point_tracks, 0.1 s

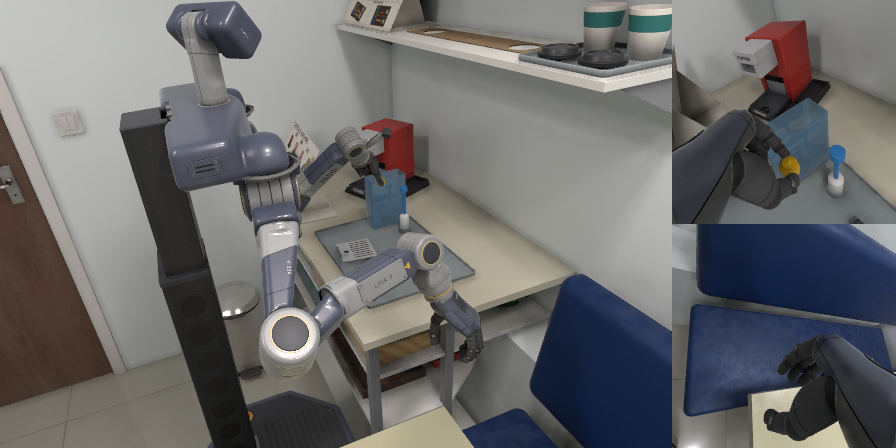R 234 248 988, -16 85 51, 96 26 -14, 44, tips 15 17 124, 21 76 126, 4 77 125, -12 77 122, -27 79 109. L 139 -140 1511, 47 72 50, 9 53 -84, 9, tips 15 -31 124, 16 -65 125, 6 -45 62, -10 -42 56, -22 -42 51. Base. Camera 827, -9 -87 -48
0: (465.4, 298.3, 0.928)
1: (433.0, 338.4, 0.993)
2: (463.8, 347.6, 0.984)
3: (0.015, 0.017, 0.124)
4: (0.021, 0.076, 0.126)
5: (0.004, 0.077, 0.125)
6: (-0.012, 0.077, 0.122)
7: (-0.027, 0.079, 0.109)
10: (362.2, 148.3, 1.450)
11: (379.8, 180.9, 1.498)
12: (378.2, 176.7, 1.523)
13: (0.015, -0.031, 0.124)
14: (0.016, -0.065, 0.125)
15: (0.006, -0.045, 0.062)
16: (-0.010, -0.042, 0.056)
17: (-0.022, -0.042, 0.051)
base: (0.000, 0.000, 0.000)

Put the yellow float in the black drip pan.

0: (465.5, 298.3, 0.928)
1: (433.0, 338.4, 0.993)
2: (463.9, 347.6, 0.984)
4: (0.021, 0.077, 0.126)
10: (357.9, 140.8, 1.482)
11: (375.2, 171.6, 1.538)
12: (373.9, 168.9, 1.554)
13: (0.016, -0.042, 0.121)
14: (0.017, -0.054, 0.122)
